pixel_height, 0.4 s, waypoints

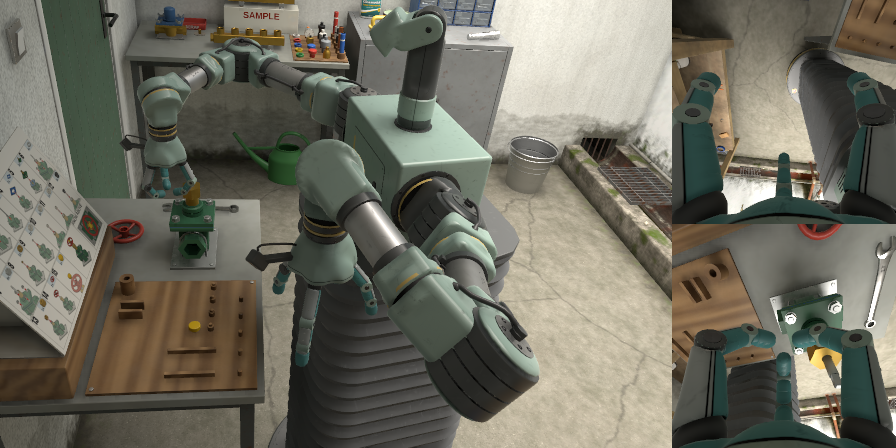R -325 774 1181, 0 100 0, 62 0 78, 22, tips 0 -19 132, 16 9 133, -17 9 132. L 25 601 627, 0 100 0, -73 0 68, 142, tips 0 82 147, 71 -41 147, -71 -41 147. Base. Camera 967, 5 57 82, 100 -9 0

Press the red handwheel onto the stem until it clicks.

R172212134500473500501t500500500i500500500m501500500 L317314366500500500500 B500500500
